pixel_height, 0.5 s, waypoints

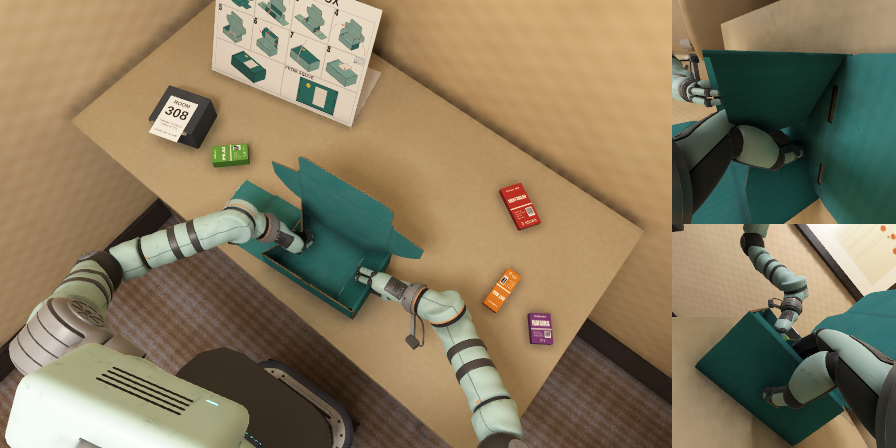R 57 1092 289, -41 87 28, -72 -50 48, 33, tips 13 17 105, 17 62 105, 4 62 105. L -84 1123 419, 35 74 57, -73 -16 66, 0, tips 22 -34 104, 17 -43 105, 4 -37 102. Base. Camera 1144, -1 93 37, 100 1 0

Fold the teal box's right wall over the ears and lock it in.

R364284034476500466497t500502500i501498500m500499500 L304233018501501499500t496484494i500516492m500502499 B500500500
